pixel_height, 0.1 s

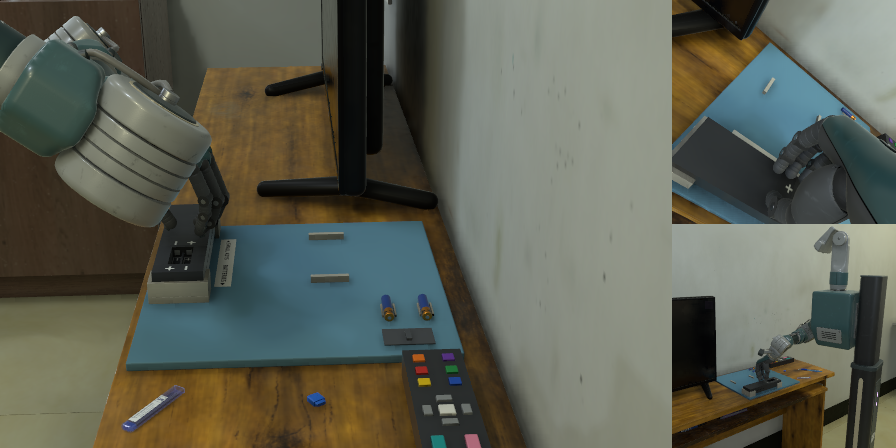R -183 449 1071, -1 100 0, 100 1 5, 20, tips 15 31 123, 21 64 125, 4 68 125, -13 69 122, -28 71 109. Base. Camera 516, 0 39 92, 100 1 0

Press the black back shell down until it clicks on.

R183224060500500500504t500494502i500504501m500501501r500500500l500500500 B500500500
